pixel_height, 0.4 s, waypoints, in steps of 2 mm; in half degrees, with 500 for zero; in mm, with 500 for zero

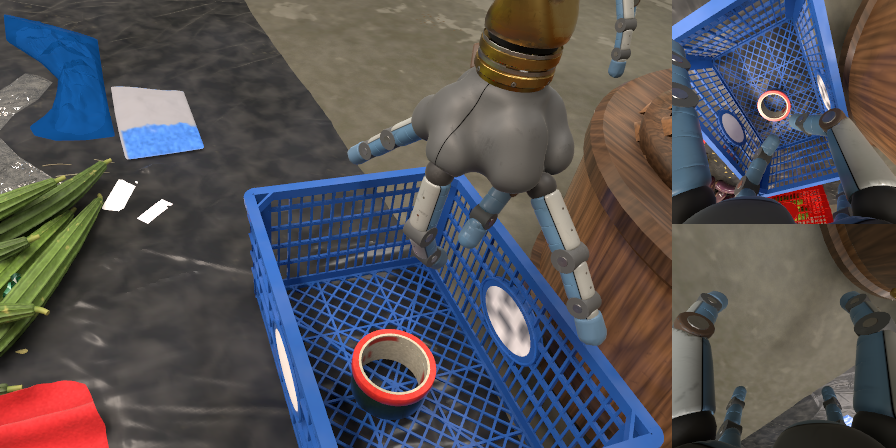R 431 364 921, 0 100 0, -94 0 -34, 195, tips 0 -110 179, 109 0 179, 0 109 179, -109 0 179. L 149 372 402, -2 100 0, 77 1 64, 27, tips 0 24 179, 146 0 157, 0 -23 178, -146 0 157. Camera 595, 6 66 75, 100 -9 0

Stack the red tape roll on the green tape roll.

R572036115500500500500 L460220126500500499500t500500500i500500500m500500499r500500500
